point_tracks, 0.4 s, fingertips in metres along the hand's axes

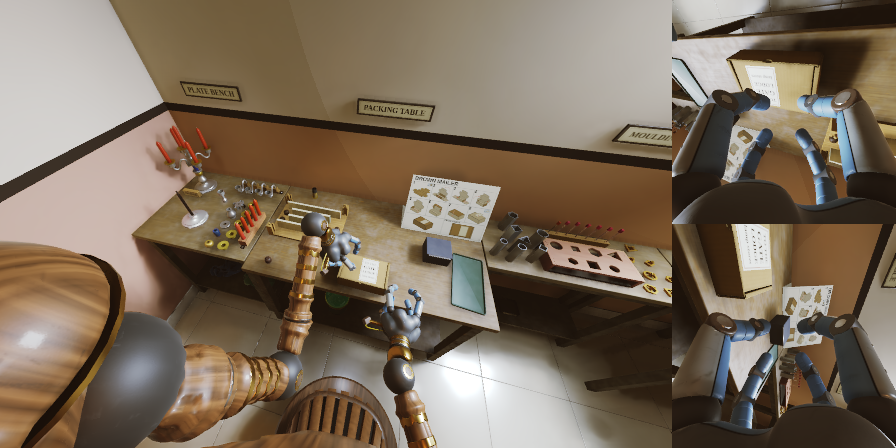R 242 269 832, 27 -48 84, 74 -46 -50, 59, tips 0 -40 179, 40 0 179, 0 39 179, -40 0 179. L 45 137 924, 40 47 78, -80 60 5, 60, tips 0 40 179, 40 0 179, 0 -40 179, -40 0 179. Base. Camera 1755, 0 -66 -75
0: (399.3, 323.0, 0.732)
1: (391.0, 298.5, 0.852)
2: (409.8, 292.2, 0.813)
3 thumb: (0.000, -0.040, 0.179)
4 index: (0.040, 0.000, 0.179)
5 middle: (0.000, 0.039, 0.179)
6 ring: (-0.040, 0.000, 0.179)
10: (333.9, 244.7, 0.830)
11: (338.0, 262.0, 0.926)
12: (353.6, 250.6, 0.922)
13 thumb: (0.000, 0.040, 0.179)
14 index: (0.040, 0.000, 0.179)
15 middle: (0.000, -0.040, 0.179)
16 ring: (-0.040, 0.000, 0.179)
base: (0.000, 0.000, 0.000)

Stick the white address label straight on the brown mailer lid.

done
